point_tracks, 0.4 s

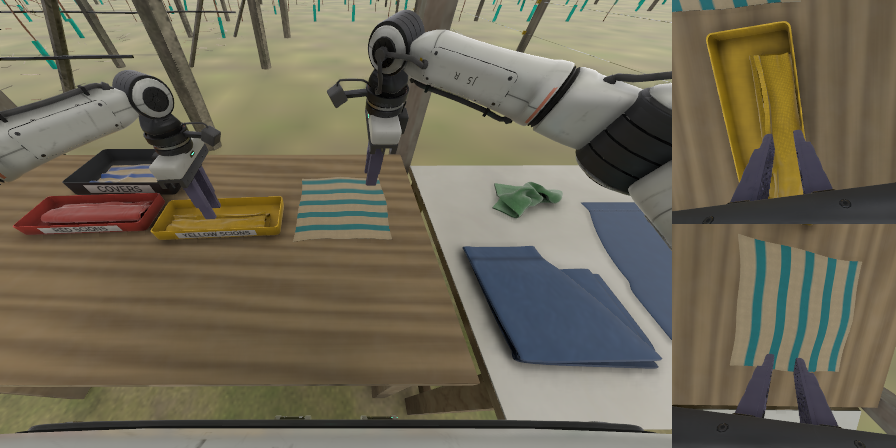R 83 -118 535, 0 52 86, 0 -86 52, 28. L -308 -37 555, 0 66 75, 5 75 -66, 27. Base. Head 0 49. Camera 471, 0 -66 -75
0: (378.2, 129.6, 0.432)
1: (370.6, 181.1, 0.522)
2: (368.9, 166.2, 0.547)
10: (186.6, 166.9, 0.465)
11: (207.7, 214.9, 0.540)
12: (213.6, 201.3, 0.571)
base: (0.000, 0.000, 0.000)
head: (0.000, 0.851)

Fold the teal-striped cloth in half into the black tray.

0: (378.3, 129.5, 0.432)
1: (370.6, 181.1, 0.522)
2: (369.0, 166.2, 0.547)
10: (188.6, 156.9, 0.456)
11: (209.7, 207.1, 0.531)
12: (215.7, 193.6, 0.562)
head: (0.002, 0.851)
